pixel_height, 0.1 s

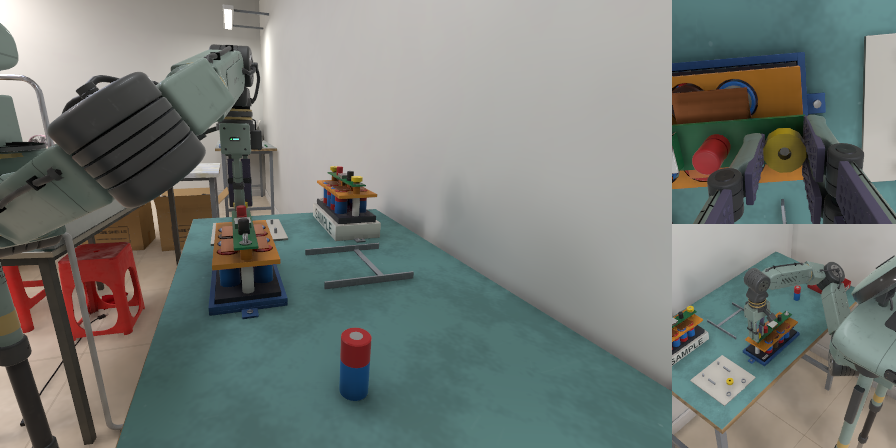R -188 157 663, 0 100 0, -21 0 98, 25. Camera 284, 1 29 96, 100 -2 0

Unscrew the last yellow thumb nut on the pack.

R239199128500439500494
